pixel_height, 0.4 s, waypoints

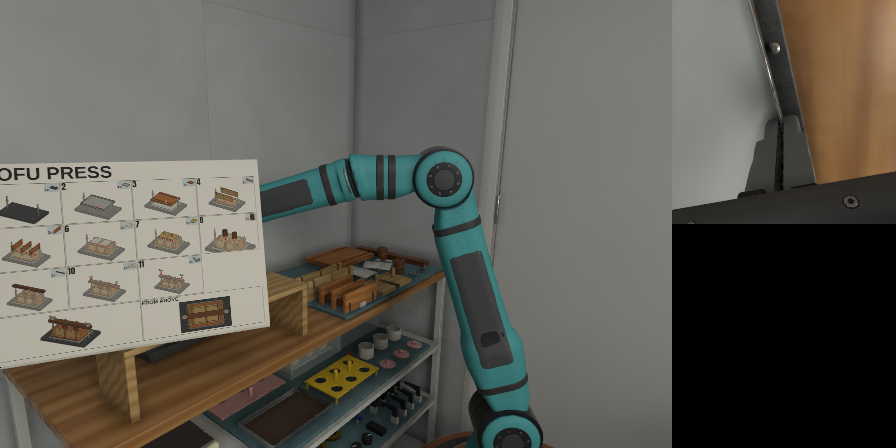R -301 442 957, 6 100 -5, 81 -8 -59, 3. Base. Camera 489, 0 22 98, 100 -1 0

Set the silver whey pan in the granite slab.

R205319039499500500497
